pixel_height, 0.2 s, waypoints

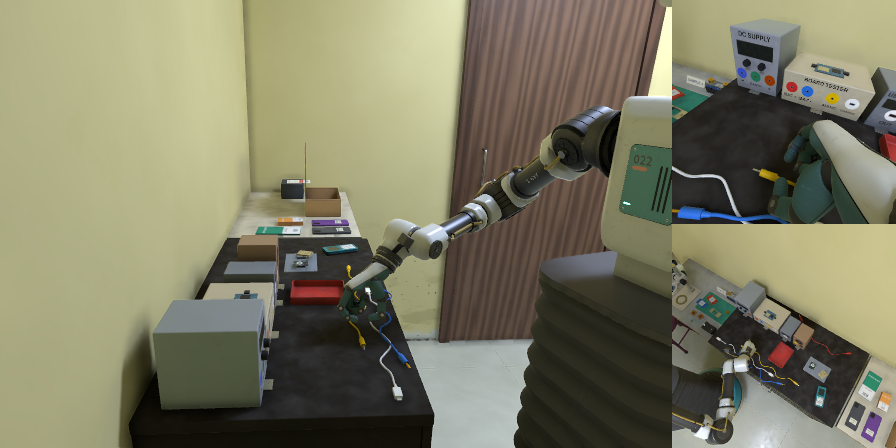R 66 499 877, 5 87 -48, -99 0 -10, 11, tips 17 28 106, 17 65 108, 6 44 74, -10 40 66, -22 39 59. Base. Camera 538, 0 30 96, 100 -1 0

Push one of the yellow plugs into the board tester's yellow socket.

R362323040500500500501t500500500i500500500m499500500r500500500l500500500 B500500500
